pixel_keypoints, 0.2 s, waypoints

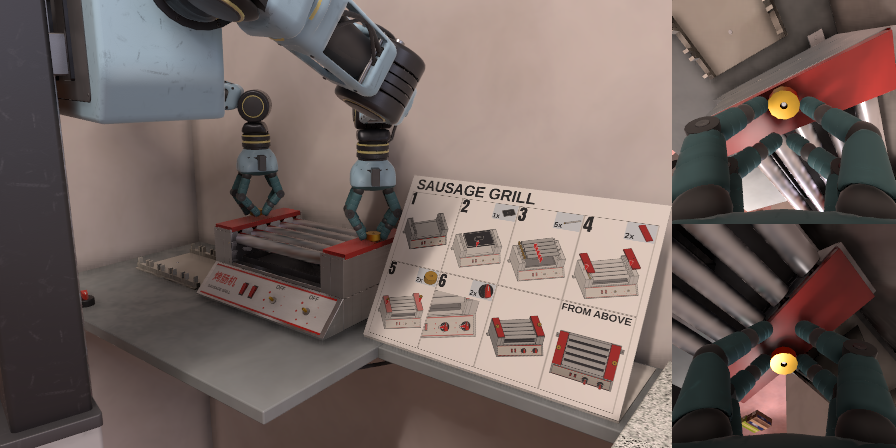R 68 11 1120, 1 97 24, 100 -2 5, 19, tips 19 -17 131, 19 18 131, -19 19 131, -19 -20 132. L -167 -30 1287, 0 97 24, 93 -9 37, 27, tips 19 21 130, 19 -22 131, -19 -9 127, -19 10 127. Base. Camera 445, -1 -97 -24

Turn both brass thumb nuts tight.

R535412501527507501544507501t500500500i500500500m500490497r500513495 L420395500432477499414479501t500500500i500501500m500501500r500500500 B500500500
